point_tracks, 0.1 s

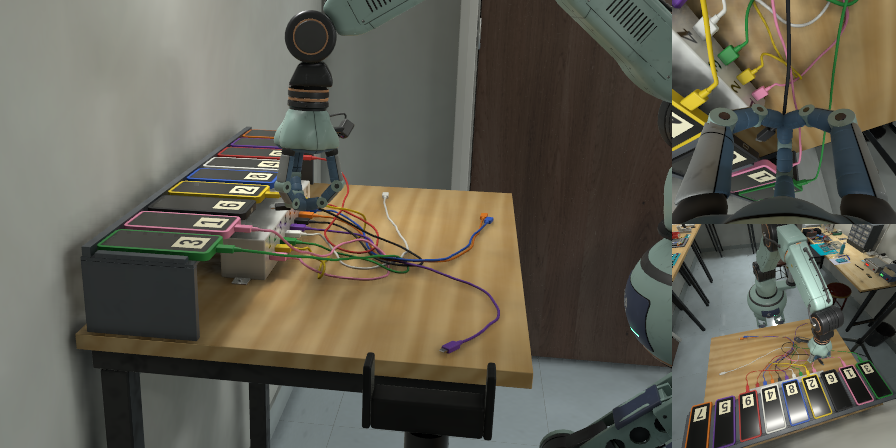R -48 -22 1243, -5 97 23, 35 23 -91, 0, tips 0 -9 133, 6 4 132, -4 4 133. Base. Camera 474, 1 -95 -31
0: (306.0, 127.7, 1.215)
1: (300.5, 206.7, 1.252)
2: (304.6, 209.6, 1.234)
3: (0.000, -0.009, 0.133)
4: (0.006, 0.004, 0.132)
5: (-0.004, 0.004, 0.133)
base: (0.000, 0.000, 0.000)

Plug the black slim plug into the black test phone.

0: (299.3, 129.2, 1.218)
1: (292.5, 207.3, 1.259)
2: (298.6, 211.7, 1.232)
3: (0.000, 0.007, 0.120)
4: (-0.012, -0.007, 0.114)
5: (0.016, -0.009, 0.111)
